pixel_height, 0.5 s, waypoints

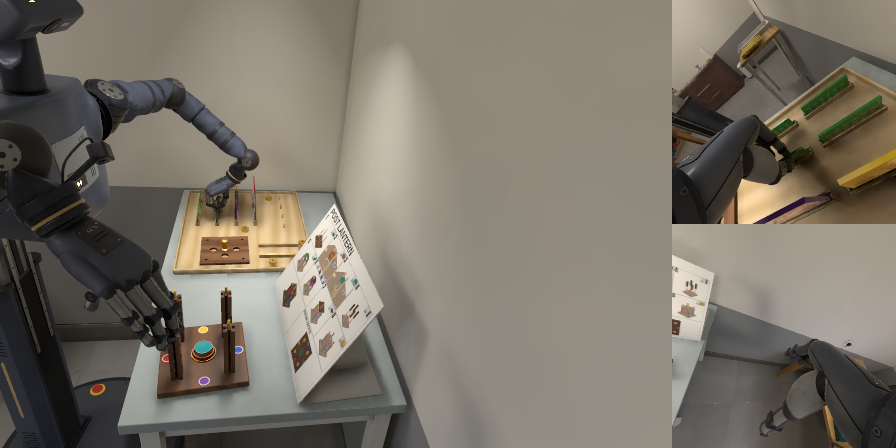R -211 400 417, 0 100 0, 96 0 -27, 96, tips 15 -12 123, 21 106 124, 4 106 125, -13 107 122, -28 104 102. L -336 779 1378, 0 100 1, 98 0 19, 0, tips 15 -38 124, 16 -54 126, 6 -44 72, -10 -40 64, -21 -39 57. Base. Camera 817, 6 50 86, 99 -11 0

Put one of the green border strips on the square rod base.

R132314417t500500500 L216200078500496500500t501496498i501504499m500500498r500499497l500499498 B500500500
